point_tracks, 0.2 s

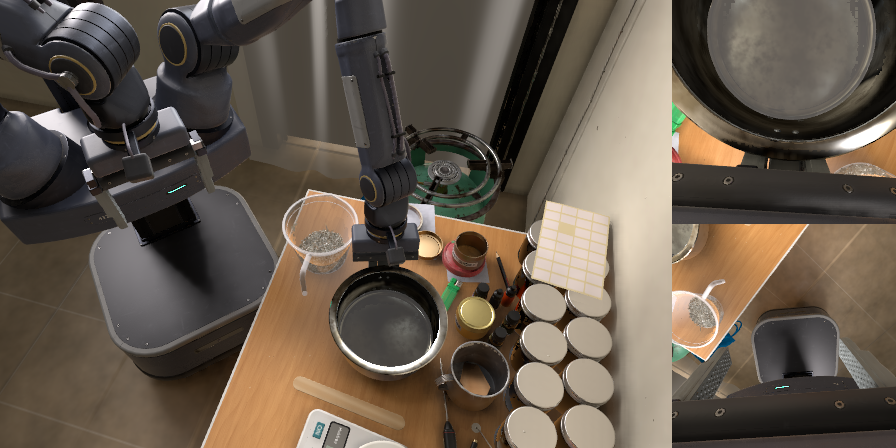R -228 -32 639, 2 59 80, -87 40 -27, 110. L 86 105 880, 3 77 64, -100 2 1, 24. Camera 1387, -3 -59 -80
0: (131.0, 131.4, 0.543)
1: (210.0, 180.2, 0.657)
2: (115.1, 218.4, 0.622)
10: (384.3, 230.6, 0.804)
11: (369.8, 280.5, 0.881)
12: (393.7, 279.9, 0.880)

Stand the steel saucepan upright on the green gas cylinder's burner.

0: (130.5, 131.3, 0.543)
1: (209.7, 180.1, 0.657)
2: (114.9, 218.4, 0.622)
10: (384.8, 223.0, 0.789)
11: (376.7, 275.3, 0.864)
12: (387.8, 275.0, 0.864)
